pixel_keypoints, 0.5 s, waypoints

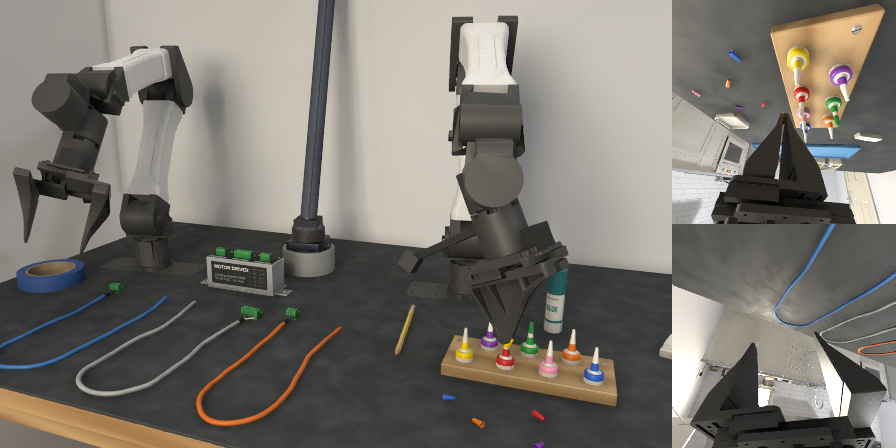R -422 25 882, -12 92 -36, 94 23 27, 75. L 199 129 693, 32 95 -7, 70 -19 69, 4. Camera 1169, 0 -97 -25

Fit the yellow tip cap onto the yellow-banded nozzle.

R243418500 L608513568655640520644646530
